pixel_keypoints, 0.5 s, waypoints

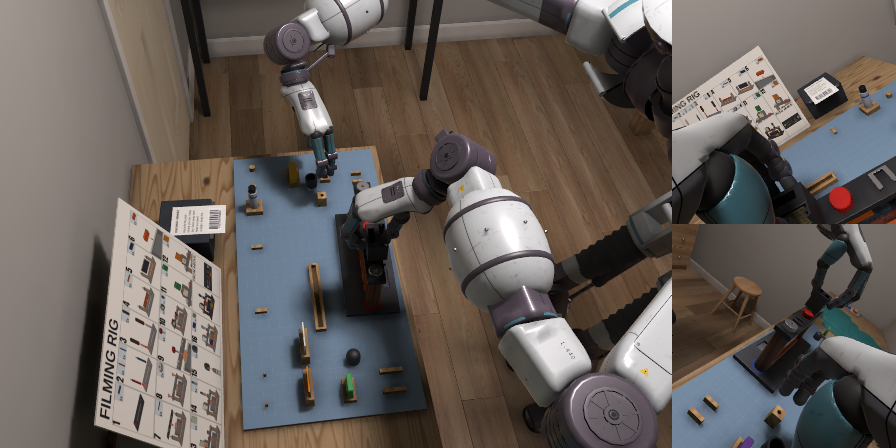R -42 -156 1458, 2 68 74, 34 69 -64, 81, tips 21 10 153, 33 111 155, 9 110 154. L 69 24 1222, -9 60 79, 99 -4 15, 27, tips 21 -32 153, 34 -80 155, 9 -81 154. Base. Camera 1167, 1 -61 -79

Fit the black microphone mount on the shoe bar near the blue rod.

R473351502468397496481426513t500515500i501484500m500484500 L549481436551547439523534447t500501500i500496500m500497500 B500500500
